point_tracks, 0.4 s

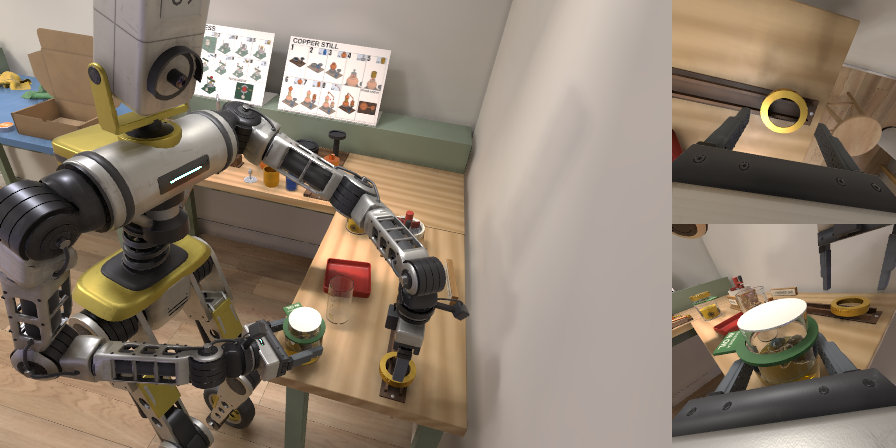R -64 236 864, 80 -10 59, 55 52 -66, 80. L 131 260 818, -9 82 57, -24 53 -81, 91. Base. Camera 735, 9 -82 -57
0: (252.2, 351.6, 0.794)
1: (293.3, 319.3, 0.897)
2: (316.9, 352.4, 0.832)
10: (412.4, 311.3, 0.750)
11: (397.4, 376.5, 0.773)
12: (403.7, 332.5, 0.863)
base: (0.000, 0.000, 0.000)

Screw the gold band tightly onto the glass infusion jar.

0: (252.2, 351.6, 0.794)
1: (294.4, 320.8, 0.894)
2: (315.7, 350.6, 0.835)
10: (408.0, 325.7, 0.772)
11: (393.4, 388.7, 0.795)
12: (400.0, 344.5, 0.885)
